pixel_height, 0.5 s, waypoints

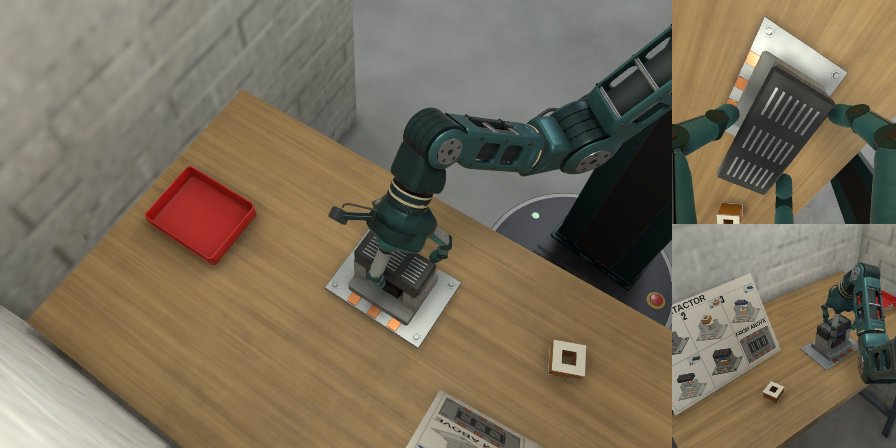R 53 938 418, 0 100 -1, 57 1 82, 95, tips 0 -56 152, 48 28 153, -48 28 153. Base. Camera 1047, -5 89 45, 100 5 0

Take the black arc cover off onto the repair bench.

R398253108500500500491t500505500i496498500m504498500
